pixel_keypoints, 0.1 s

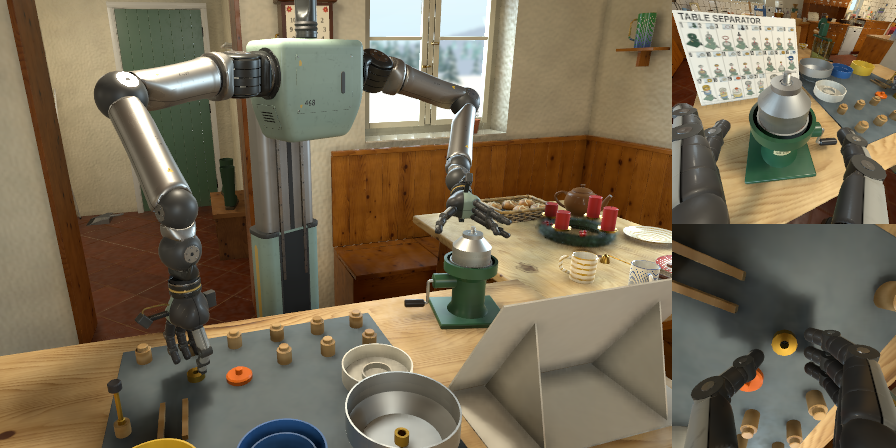R -284 269 963, 2 95 31, -68 -22 70, 46, tips 0 -33 145, 23 31 146, 0 31 146, -23 32 146. L 339 15 1238, -10 61 -78, -99 -3 11, 126, tips 0 73 145, 23 -98 133, 0 -71 147, -23 -103 129. Base. Camera 607, -2 -95 -31

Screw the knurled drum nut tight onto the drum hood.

R353634506368724503351702508t500500500i500500500m500501500r500501500 L626478477600519476662521475t500500500i500495495m500500500r500500500 B500500500
